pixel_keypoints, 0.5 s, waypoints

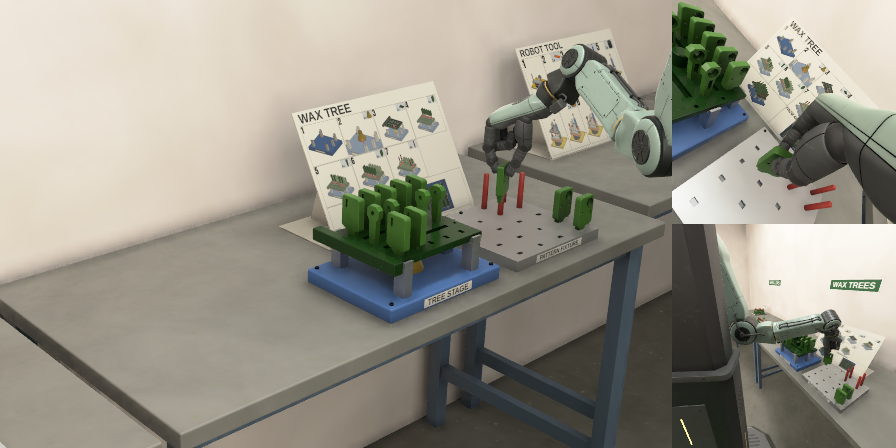R 341 -116 2174, -6 91 42, -88 -25 41, 1, tips 19 43 149, 21 72 150, 8 54 77, -13 50 68. Base. Camera 863, 2 -92 -38

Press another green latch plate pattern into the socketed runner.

R653317463649405464642404460t501510497i501492498m500500500r500501499 B500500500
